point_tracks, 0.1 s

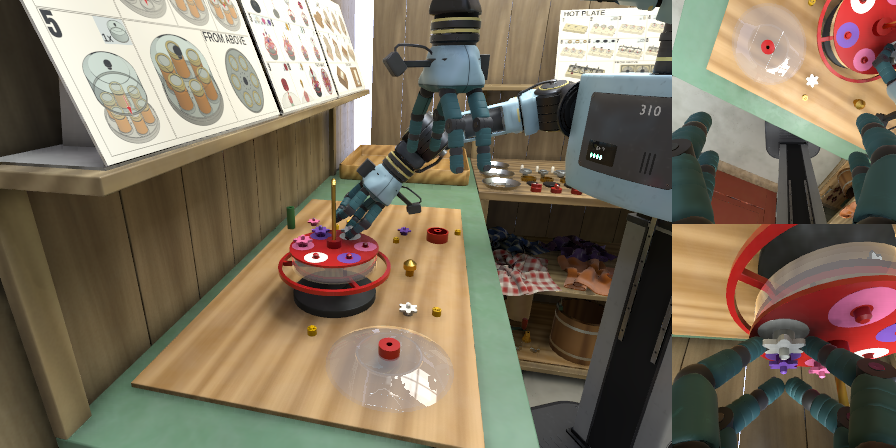R 16 -3 801, -67 69 28, -4 34 -94, 28, tips 19 -22 131, 19 22 131, -19 9 127, -19 -7 127. L 149 -99 561, 1 93 36, -24 -35 91, 112, tips 19 66 131, 19 -66 131, -19 -66 131, -19 66 131. Base. Camera 427, -1 -93 -36
0: (386.5, 177.3, 0.767)
1: (343.6, 217.6, 0.824)
2: (343.1, 226.0, 0.779)
3: (0.019, -0.022, 0.131)
4: (0.019, 0.022, 0.131)
5: (-0.019, 0.009, 0.127)
6: (-0.019, -0.007, 0.127)
10: (451.8, 55.8, 0.518)
11: (422.7, 142.5, 0.621)
12: (469.8, 160.8, 0.502)
13: (0.019, 0.066, 0.131)
14: (0.019, -0.066, 0.131)
15: (-0.019, -0.066, 0.131)
16: (-0.019, 0.066, 0.131)
base: (0.000, 0.000, 0.000)

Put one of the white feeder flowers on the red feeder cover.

0: (386.3, 177.5, 0.768)
1: (343.5, 217.3, 0.827)
2: (343.0, 226.9, 0.776)
3: (0.019, -0.026, 0.131)
4: (0.019, 0.027, 0.131)
5: (-0.019, 0.013, 0.127)
6: (-0.019, -0.012, 0.128)
10: (451.6, 56.0, 0.518)
11: (422.5, 142.6, 0.621)
12: (469.6, 160.9, 0.502)
